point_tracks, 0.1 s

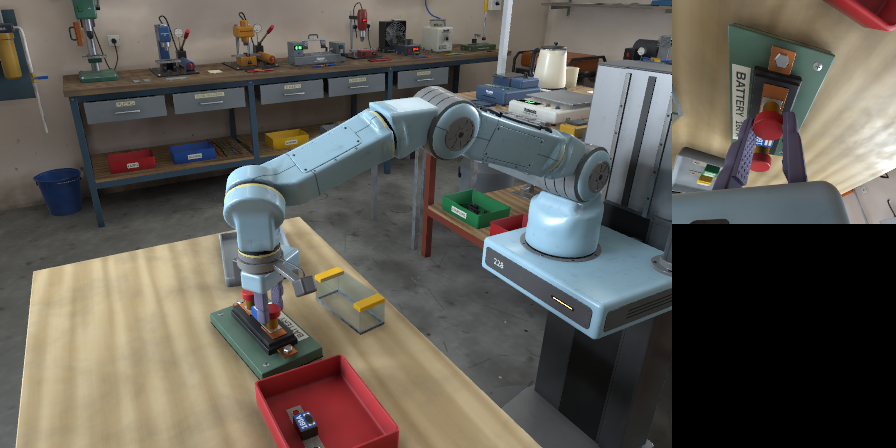R -111 141 828, 2 91 41, -47 37 -80, 28. Base. Camera 1399, -2 -91 -42
0: (258.4, 244.7, 0.779)
1: (273.0, 305.1, 0.848)
2: (255.6, 320.6, 0.809)
base: (0.000, 0.000, 0.000)

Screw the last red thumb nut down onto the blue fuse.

0: (256.2, 243.7, 0.784)
1: (268.6, 309.4, 0.838)
2: (257.3, 313.6, 0.828)
